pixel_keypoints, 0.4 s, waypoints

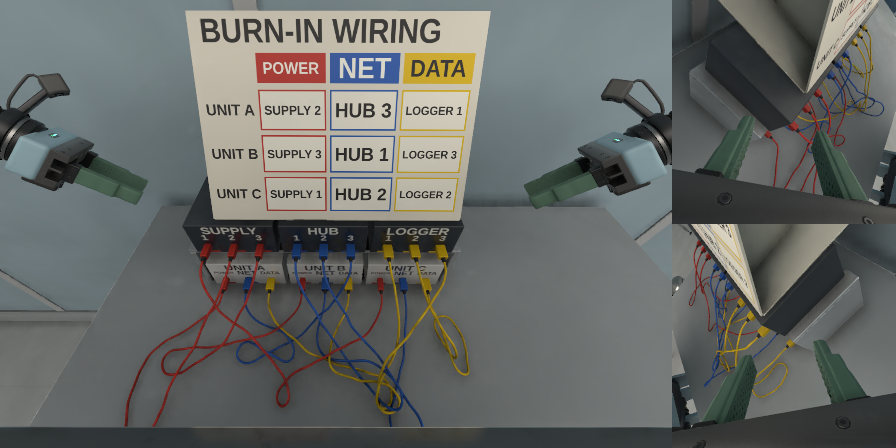R 315 -49 440, -71 41 57, 43 -38 82, 56. L -315 -55 440, 71 41 57, 43 39 -82, 56. Base. Head 0 48. Camera 546, 0 -67 -74

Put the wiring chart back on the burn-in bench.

R727343644668412513643405533 L271336651330404515356398535
